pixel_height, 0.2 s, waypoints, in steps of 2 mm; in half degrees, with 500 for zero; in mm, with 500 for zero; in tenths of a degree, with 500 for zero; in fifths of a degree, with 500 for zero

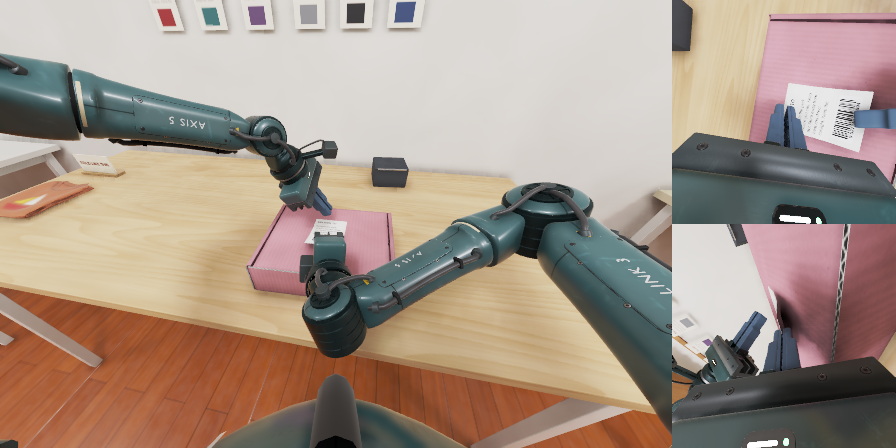R -23 311 331, -10 33 94, -5 94 -33, 0. L -23 291 430, 47 85 24, -15 34 -93, 3. Base. Head 0 38. Camera 1188, 0 62 79, 100 0 0

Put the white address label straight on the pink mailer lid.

R324245437498500500499 L325209447500500500503 B500500500 E500501
